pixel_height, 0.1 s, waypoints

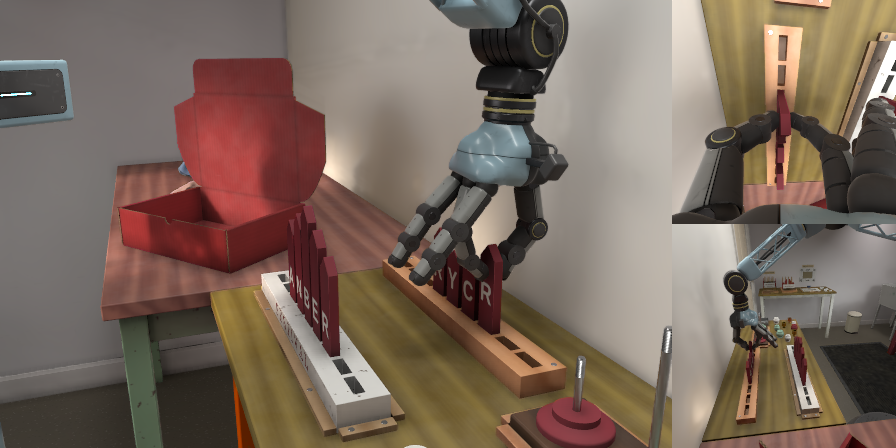R 186 269 728, -8 100 -3, -95 -8 -31, 5, tips 0 -16 175, 30 111 168, 0 12 178, -30 112 167. Base. Camera 385, -1 28 96, 100 3 0

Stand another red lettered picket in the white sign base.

R488240147500500500495t500526486i500498501m500459474r500492505 B500500500
